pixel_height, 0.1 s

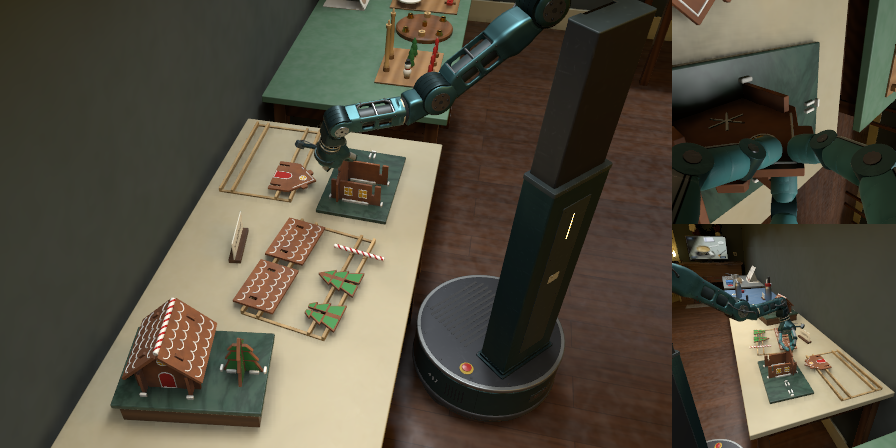R 14 1150 1540, 24 70 67, 65 -63 42, 8, tips 0 -11 150, 10 6 150, -12 7 150. Base. Camera 1284, 0 68 74, 100 0 0

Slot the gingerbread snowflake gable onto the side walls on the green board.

R340156133500500500502t500498500i501501500m499500500 B500500500
